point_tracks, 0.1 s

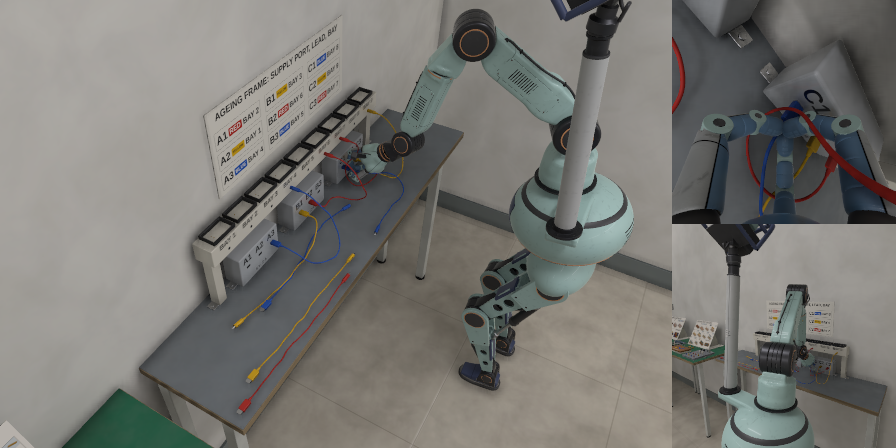R 49 -174 1809, -63 25 74, 23 -85 47, 1, tips 0 -9 132, 6 3 131, -8 6 132. Base. Camera 1178, 0 -72 -69
0: (376.0, 155.7, 1.720)
1: (349.7, 170.9, 1.804)
2: (351.1, 165.7, 1.814)
3: (0.000, -0.009, 0.132)
4: (0.006, 0.003, 0.131)
5: (-0.008, 0.006, 0.132)
base: (0.000, 0.000, 0.000)

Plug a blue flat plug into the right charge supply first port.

0: (376.3, 155.8, 1.719)
1: (349.3, 173.7, 1.798)
2: (352.1, 163.0, 1.818)
3: (0.000, -0.020, 0.133)
4: (0.017, 0.009, 0.132)
5: (-0.017, 0.010, 0.132)
